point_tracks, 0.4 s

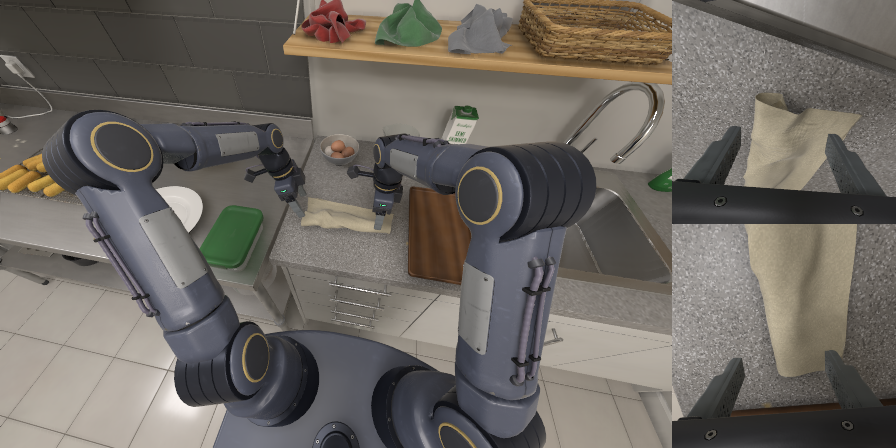R 127 -27 714, 1 59 81, 19 -79 58, 73. L -105 -64 739, 28 60 75, -3 -78 63, 77. Base. Head 11 54. Camera 637, 0 -59 -81
0: (384.7, 184.3, 0.618)
1: (376.7, 226.5, 0.687)
2: (379.6, 202.1, 0.741)
10: (282.8, 171.9, 0.649)
11: (301.3, 190.7, 0.770)
12: (299.4, 213.7, 0.709)
base: (0.000, 0.000, 0.000)
head: (0.199, 0.937)

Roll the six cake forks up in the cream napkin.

0: (382.9, 185.4, 0.618)
1: (375.1, 227.5, 0.688)
2: (378.1, 203.0, 0.742)
10: (285.3, 175.8, 0.651)
11: (307.5, 193.6, 0.768)
12: (298.7, 218.3, 0.711)
